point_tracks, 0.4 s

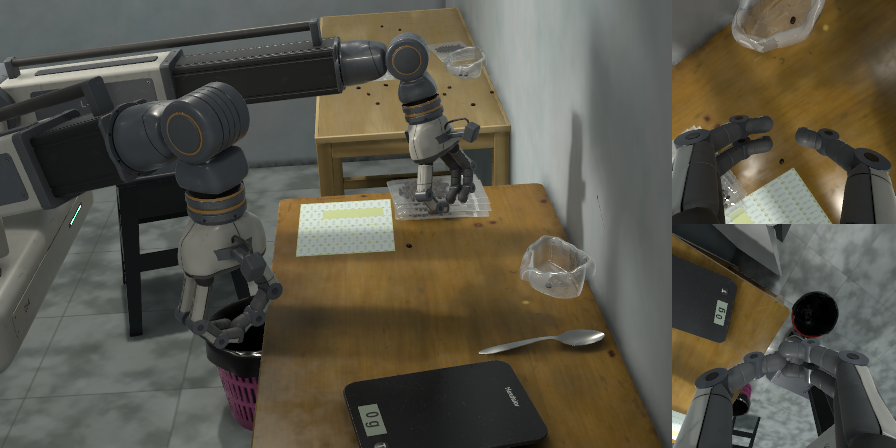R -108 120 1086, 7 89 45, -82 30 -48, 0, tips 0 -6 129, 12 3 130, -12 4 130. L 179 -26 1573, 30 91 29, -60 41 -69, 21, tips 0 20 130, 12 -19 130, -12 -19 131. Camera 766, -7 -90 -44
0: (220.2, 235.7, 1.033)
1: (241.8, 331.9, 1.091)
2: (225.5, 338.6, 1.081)
3: (0.000, -0.006, 0.129)
4: (0.012, 0.003, 0.130)
5: (-0.012, 0.004, 0.130)
10: (429.7, 134.0, 1.539)
11: (443.9, 211.9, 1.559)
12: (457.7, 201.2, 1.587)
13: (0.000, 0.020, 0.130)
14: (0.012, -0.019, 0.130)
15: (-0.012, -0.019, 0.131)

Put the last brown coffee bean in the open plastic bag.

3: (0.000, -0.005, 0.128)
4: (0.012, 0.002, 0.130)
10: (413.3, 133.6, 1.564)
11: (411.5, 209.7, 1.598)
12: (429.7, 201.0, 1.622)
14: (0.012, -0.018, 0.131)
15: (-0.012, -0.018, 0.131)
